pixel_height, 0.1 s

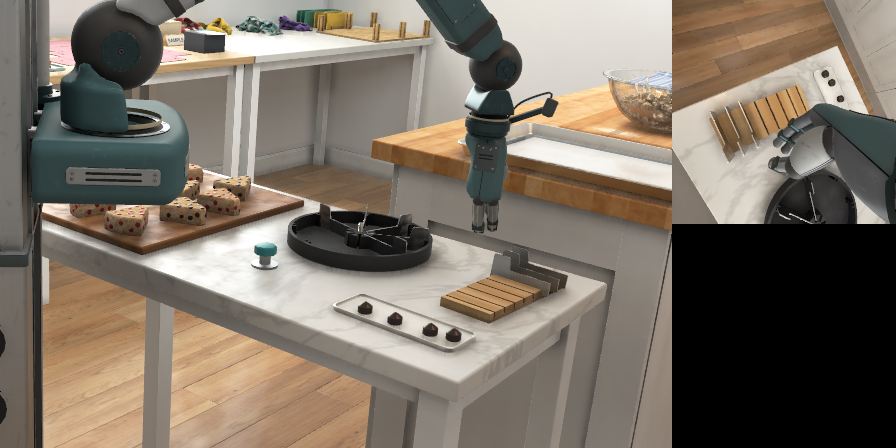R 269 422 1459, 16 80 58, -22 60 -77, 15, tips 15 32 125, 24 61 126, 6 62 125. Base. Camera 534, 2 30 95, 100 -8 0

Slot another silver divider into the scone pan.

R497222103500534500501t500500500i500500500m500500500
